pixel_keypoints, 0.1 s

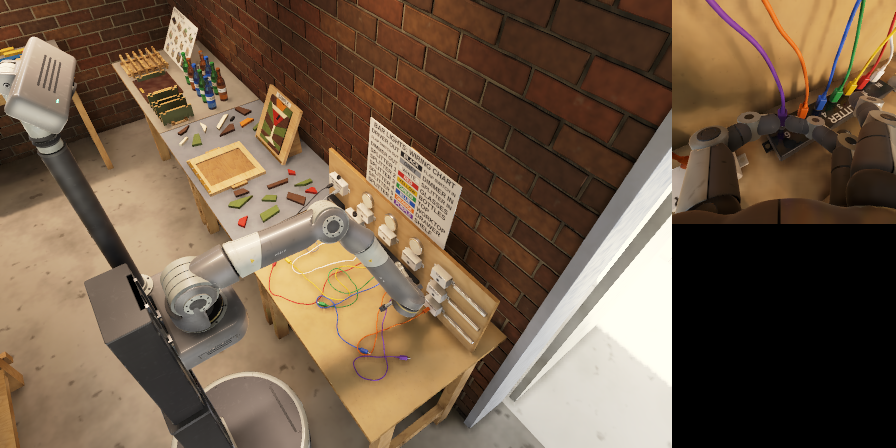R 252 249 1628, 9 3 100, -48 -87 7, 5, tips 0 -17 158, 30 93 176, 0 11 160, -30 93 177. Base. Camera 2280, 0 -67 -74

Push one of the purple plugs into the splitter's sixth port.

R568601501567598502566593501t500508495i500500501m500490495r500500501 B500500500
